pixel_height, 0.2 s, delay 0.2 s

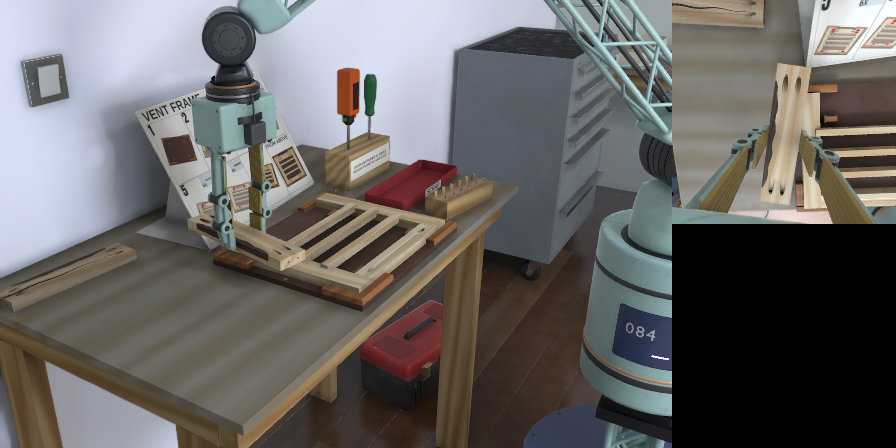R -172 518 1153, 0 100 0, 69 0 73, 57. Camera 627, 0 40 91, 100 1 0

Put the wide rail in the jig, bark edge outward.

R251218107500536499481
